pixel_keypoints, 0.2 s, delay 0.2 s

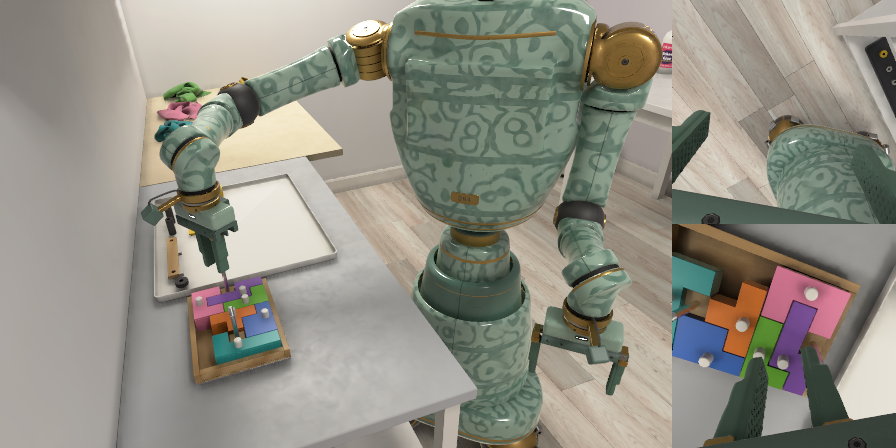R -218 69 863, 7 86 50, -78 -27 57, 27. L 403 259 816, 7 86 51, -89 -18 42, 110. Base. Camera 1373, -7 -86 -51

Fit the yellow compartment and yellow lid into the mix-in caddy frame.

R360440604377527595370513601 L745644500 B500500500
